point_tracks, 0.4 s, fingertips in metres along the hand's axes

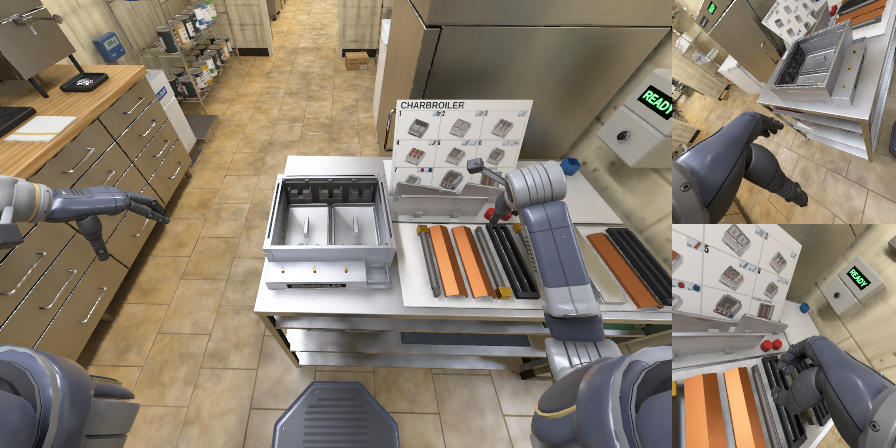R 403 -22 633, 5 57 82, 71 -60 37, 26, tips 15 26 124, 24 67 125, 6 67 125, -10 40 66, -22 39 60. L -400 23 504, 1 61 79, -64 61 -46, 96, tips 15 12 123, 21 -106 124, 4 -106 125, -13 -107 122, -28 -104 102. Base. Head 0 52. Camera 648, 0 -61 -79
0: (523.8, 180.2, 0.534)
1: (492.5, 219.7, 0.624)
2: (501.3, 208.9, 0.641)
3 thumb: (0.015, 0.026, 0.124)
4 index: (0.024, 0.067, 0.125)
5 middle: (0.006, 0.067, 0.125)
6 ring: (-0.010, 0.040, 0.066)
7 little: (-0.022, 0.039, 0.060)
10: (86.2, 191.6, 0.409)
11: (102.2, 253.9, 0.477)
12: (161.5, 217.1, 0.531)
13 thumb: (0.015, 0.012, 0.123)
14 index: (0.021, -0.106, 0.124)
15 middle: (0.004, -0.106, 0.125)
16 ring: (-0.013, -0.107, 0.122)
17 little: (-0.028, -0.104, 0.102)
base: (0.000, 0.000, 0.000)
head: (0.000, 0.908)

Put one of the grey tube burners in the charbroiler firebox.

0: (562.1, 194.2, 0.557)
1: (525.0, 228.4, 0.651)
2: (540.9, 223.6, 0.655)
7 little: (-0.021, 0.039, 0.060)
10: (86.3, 191.6, 0.409)
11: (102.2, 254.0, 0.477)
12: (161.6, 217.1, 0.531)
